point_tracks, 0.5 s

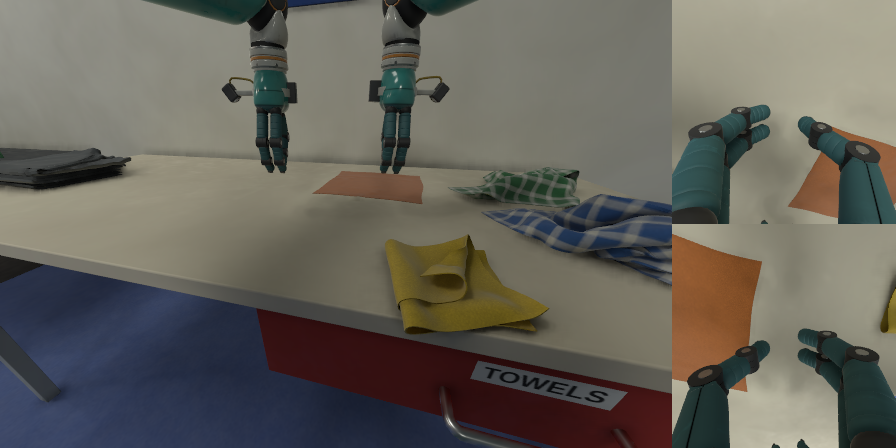R 101 -119 430, -1 90 44, -3 44 -90, 28, tips 0 -23 145, 12 22 147, -12 22 146. L -111 -122 439, -1 90 44, 4 -44 90, 28, tips 0 23 145, 12 -22 146, -12 -22 147. Base. Head 0 26. Camera 976, 0 -90 -44
0: (395.9, 88.5, 0.378)
1: (385.5, 158.9, 0.452)
2: (389.9, 163.6, 0.408)
3: (0.000, -0.023, 0.145)
4: (0.012, 0.022, 0.147)
5: (-0.012, 0.022, 0.146)
10: (271.2, 89.8, 0.387)
11: (281.4, 158.6, 0.461)
12: (274.8, 163.2, 0.417)
13: (0.000, 0.023, 0.145)
14: (0.012, -0.022, 0.146)
15: (-0.012, -0.022, 0.147)
base: (0.000, 0.000, 0.000)
head: (0.000, 0.451)

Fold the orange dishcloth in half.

0: (395.7, 89.0, 0.378)
1: (385.4, 159.1, 0.452)
2: (389.8, 163.9, 0.409)
3: (0.000, -0.024, 0.145)
5: (-0.012, 0.022, 0.147)
10: (271.4, 90.3, 0.388)
11: (281.6, 158.8, 0.462)
12: (275.0, 163.5, 0.418)
13: (0.000, 0.024, 0.146)
14: (0.012, -0.022, 0.147)
15: (-0.012, -0.022, 0.146)
base: (0.061, 0.064, -0.194)
